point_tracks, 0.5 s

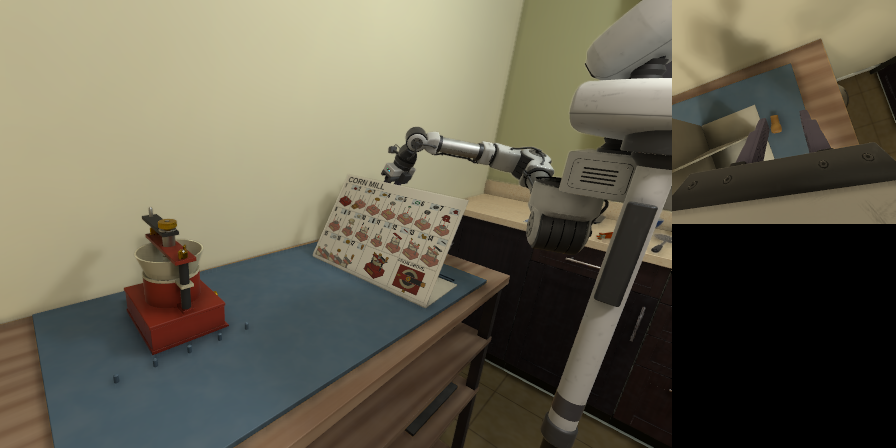R 183 -109 1219, -34 73 59, 78 -13 61, 44. Base. Camera 1362, 7 -95 -30
0: (400.7, 165.1, 1.148)
1: (379.5, 193.5, 1.200)
2: (391.8, 192.1, 1.238)
base: (0.000, 0.000, 0.000)

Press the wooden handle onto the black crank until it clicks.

0: (406.3, 205.6, 1.137)
1: (378.3, 222.3, 1.208)
2: (390.6, 219.9, 1.247)
